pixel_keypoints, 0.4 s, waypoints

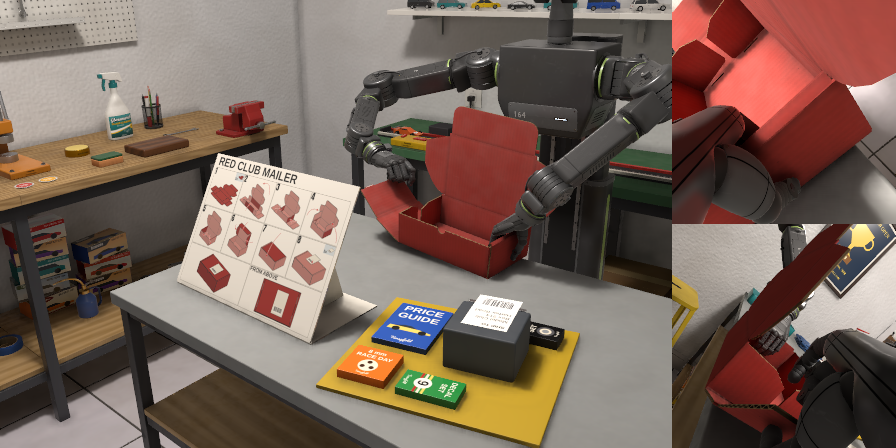R 178 -90 1727, 33 94 -6, 50 -23 -84, 26, tips 13 13 90, 13 66 91, 5 37 63, -8 34 55, -18 33 50. L 391 73 1509, 8 95 31, 72 16 -68, 4, tips 13 -36 101, 14 -51 104, 4 -52 102, -11 -52 102, -24 -52 92. Base. Camera 645, -4 -93 -36

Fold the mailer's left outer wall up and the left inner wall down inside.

R560370455576440452585433456t500500500i500500500m500500500r500500500l499500501 L672477502675554503669551500t506472482i502519492m500505499r500504499l500500500 B500500500
